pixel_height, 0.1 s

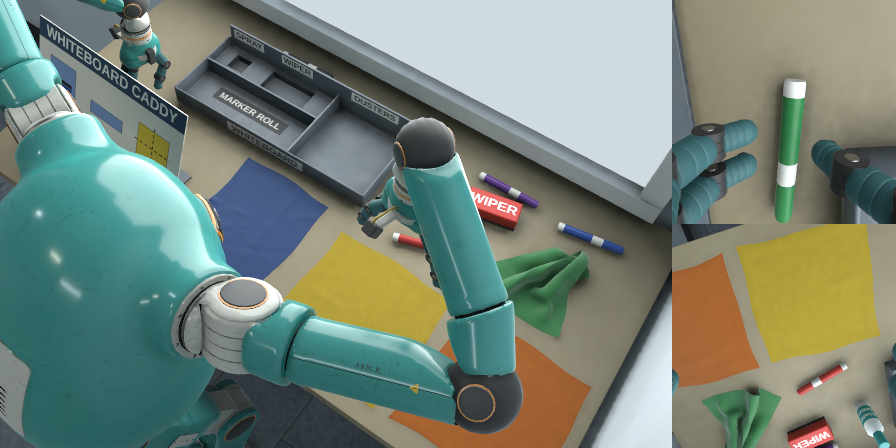R 124 930 544, -1 100 1, -66 -1 75, 126, tips 0 -75 146, 12 74 147, -12 74 147. L -372 1204 1085, -3 100 -5, 67 6 74, 33, tips 0 26 146, 12 -24 147, -12 -24 147. Base. Camera 1264, 2 85 53, 100 -3 0

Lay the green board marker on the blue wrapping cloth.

R402244334 L149093044501500499501t500499500i500500500m500500500
